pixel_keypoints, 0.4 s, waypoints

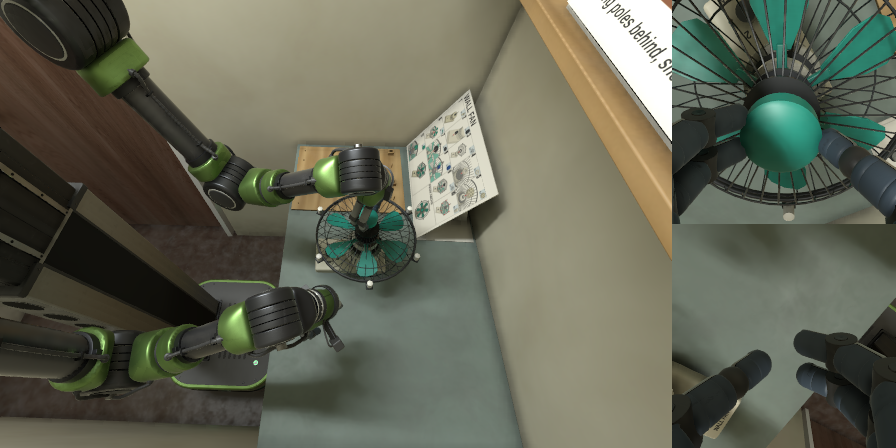R -36 216 661, 0 51 86, -81 51 -30, 14, tips 0 -17 145, 12 15 146, -12 15 146. L 81 -22 745, -2 52 85, 61 -67 42, 41, tips 0 29 145, 12 -30 146, -12 -29 146. Base. Camera 877, 0 -51 -86

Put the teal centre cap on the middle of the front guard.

R480623500490636502476652499t500500500i500500500m500501500 L539442496538479493527497501t500478492i500520494m500519495 B500500500
